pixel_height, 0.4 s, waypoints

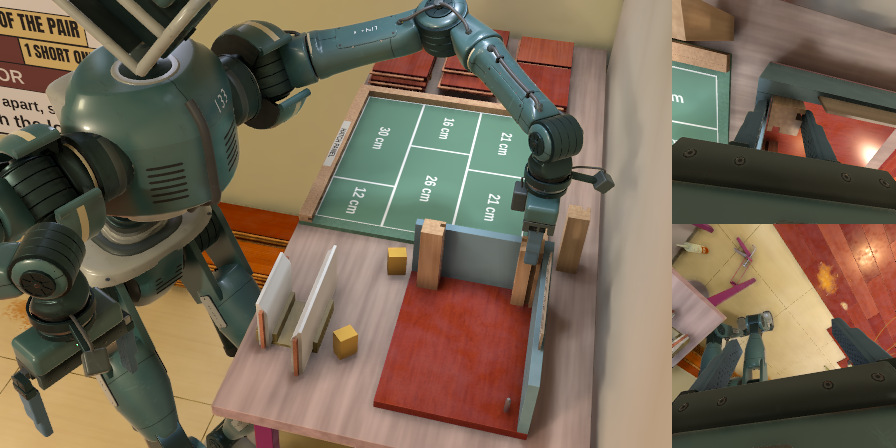R -288 772 610, 0 100 0, -65 0 -76, 110. L 316 878 984, 0 100 1, -26 1 -97, 42. Base. Camera 1012, 0 65 76, 100 0 0

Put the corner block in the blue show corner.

R087391239 L532244136498501501458 B500500500
